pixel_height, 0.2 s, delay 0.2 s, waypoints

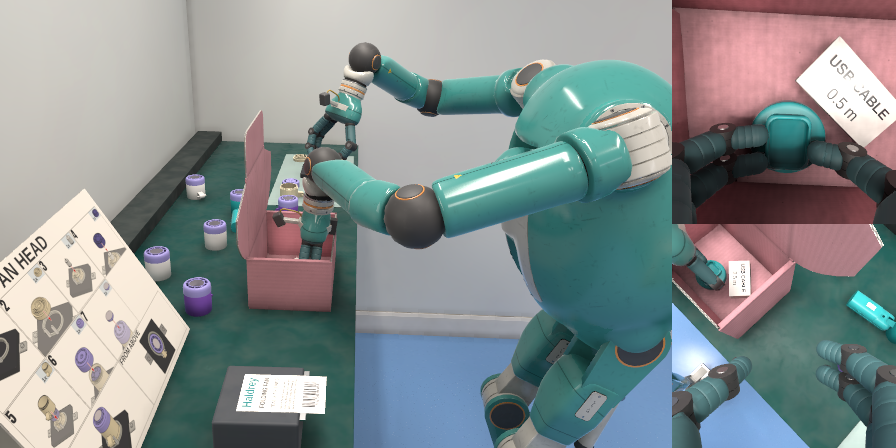R -14 409 1331, -35 90 -27, -71 -7 70, 53, tips 0 -36 146, 12 35 147, -12 34 147. L -45 586 1095, -13 99 0, 4 1 100, 28, tips 0 26 130, 12 -19 131, -12 -20 131. Base. Camera 607, 1 39 92, 100 -2 0

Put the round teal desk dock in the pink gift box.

R325157198500500500501t500500500i500500500m500500500 L306279013500502501486t500494497i500506496m500504498 B500500500
